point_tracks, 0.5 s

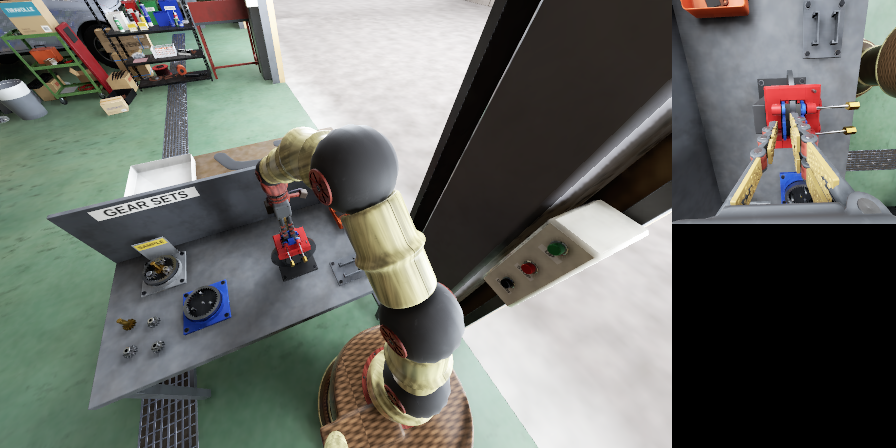R -182 24 858, 0 62 78, 39 72 -57, 20. Camera 931, 0 -62 -79
0: (280.5, 207.9, 0.764)
1: (285.2, 225.6, 0.869)
2: (288.0, 233.4, 0.846)

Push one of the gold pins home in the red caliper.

0: (278.8, 203.6, 0.735)
1: (283.9, 221.2, 0.843)
2: (287.7, 230.4, 0.818)
